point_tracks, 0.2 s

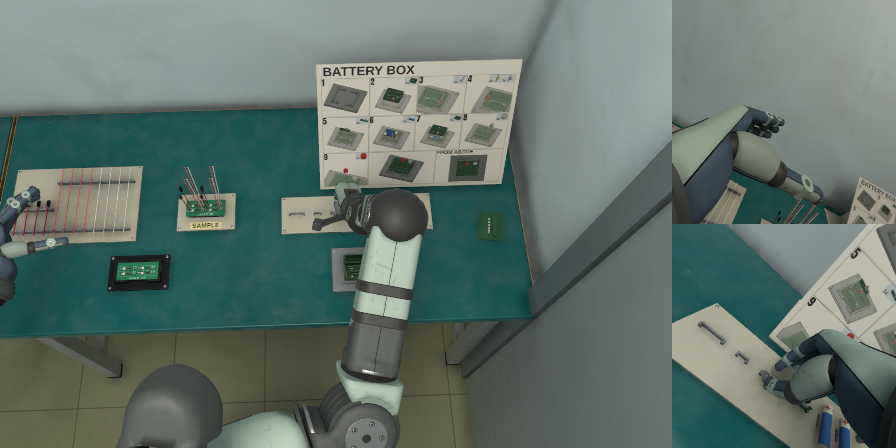R 2 -33 1377, -21 40 89, -4 -92 40, 6, tips 13 26 104, 13 53 105, 6 37 62, -8 34 55. L -458 -11 976, 80 -51 33, 58 79 -20, 81, tips 13 10 103, 18 -89 104, 3 -89 105, -11 -90 102. Base. Camera 1279, 0 -40 -92
0: (348.3, 183.7, 1.269)
1: (336.3, 213.5, 1.371)
2: (335.8, 202.9, 1.382)
3: (0.013, 0.026, 0.104)
4: (0.013, 0.053, 0.105)
5: (0.006, 0.037, 0.062)
6: (-0.008, 0.034, 0.055)
10: (-29.7, 255.6, 0.937)
11: (61.2, 241.2, 0.967)
12: (30.1, 191.1, 0.986)
13: (0.013, 0.010, 0.103)
14: (0.018, -0.089, 0.104)
15: (0.003, -0.089, 0.105)
16: (-0.011, -0.090, 0.102)
base: (0.000, 0.000, 0.000)

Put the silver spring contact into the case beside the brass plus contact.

0: (348.6, 184.6, 1.273)
1: (336.6, 214.2, 1.375)
2: (336.1, 203.7, 1.385)
5: (0.006, 0.037, 0.061)
10: (-29.5, 255.7, 0.937)
11: (61.4, 241.3, 0.966)
12: (30.3, 191.1, 0.986)
